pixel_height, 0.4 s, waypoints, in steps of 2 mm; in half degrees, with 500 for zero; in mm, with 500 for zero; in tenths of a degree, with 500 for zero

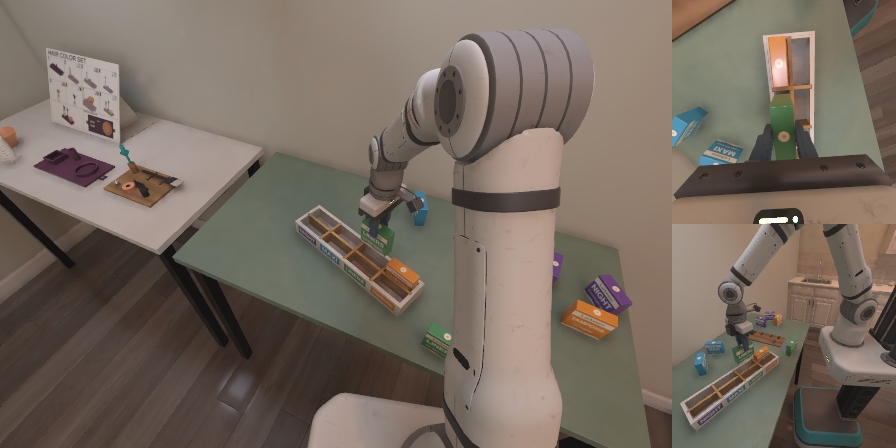R 106 601 533, 0 100 -1, -71 -1 -70, 29. Base. Camera 1588, 0 74 67, 100 0 0

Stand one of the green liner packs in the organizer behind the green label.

R374237473500500500498 B500500500
